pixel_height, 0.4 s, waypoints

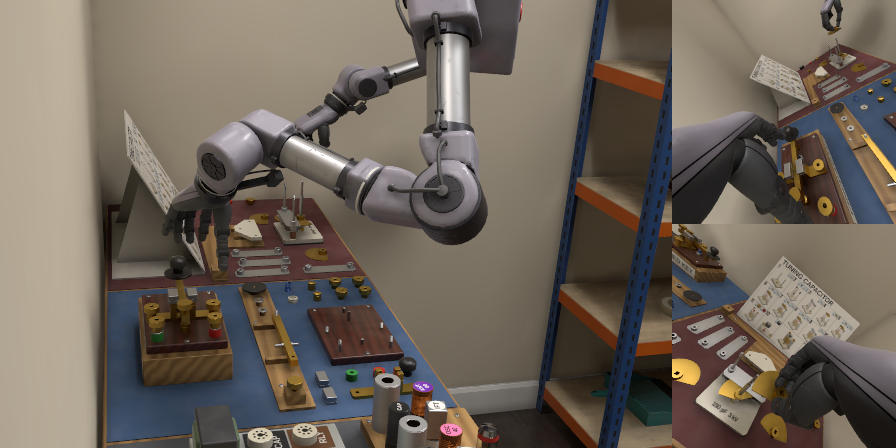R -39 545 1926, -5 100 -1, -95 -5 -31, 12, tips 15 33 123, 22 60 125, 5 59 125, -12 43 56, -28 40 51. L -181 510 1254, -3 100 5, 50 5 -87, 96, tips 15 12 123, 26 -105 124, 5 -106 125, -16 -106 122, -40 -102 103. Base. Camera 721, 2 34 94, 100 -5 0

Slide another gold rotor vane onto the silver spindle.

R303171162499482500489t502516495i499491497m500492496r500499501l500500500 L208248210 B500500500
